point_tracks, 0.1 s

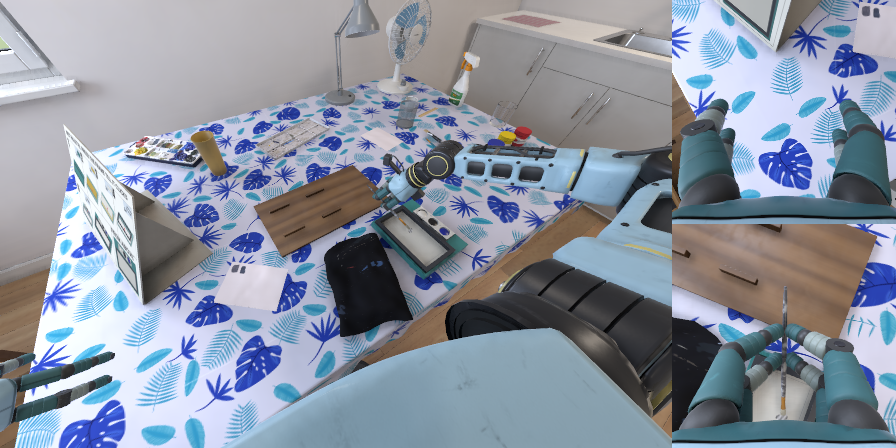R 136 -76 671, -44 28 85, 56 -66 50, 0, tips 19 -7 130, 19 9 130, -19 8 130, -19 -9 131. L -456 245 373, -1 13 99, 100 -1 1, 112, tips 19 66 131, 19 -66 131, -19 -66 131, -19 66 131. Base. Head -26 52. Camera 566, 0 -61 -79
0: (409.2, 179.8, 0.569)
1: (378.8, 199.7, 0.666)
2: (381.9, 195.7, 0.676)
3: (0.019, -0.007, 0.130)
4: (0.019, 0.009, 0.130)
5: (-0.019, 0.008, 0.130)
6: (-0.019, -0.009, 0.131)
10: (-66.1, 424.6, 0.254)
11: (101.2, 369.2, 0.374)
12: (20.8, 370.7, 0.372)
13: (0.019, 0.066, 0.131)
14: (0.019, -0.066, 0.131)
15: (-0.019, -0.066, 0.131)
16: (-0.019, 0.066, 0.131)
base: (0.000, 0.000, 0.000)
head: (-0.454, 0.909)

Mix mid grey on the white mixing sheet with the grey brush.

0: (408.7, 181.3, 0.565)
1: (378.2, 201.1, 0.663)
2: (381.3, 197.0, 0.673)
3: (0.019, 0.002, 0.126)
4: (0.019, -0.009, 0.121)
5: (-0.019, -0.010, 0.121)
6: (-0.019, 0.010, 0.122)
10: (-66.2, 424.6, 0.254)
11: (101.2, 369.2, 0.373)
12: (20.8, 370.7, 0.372)
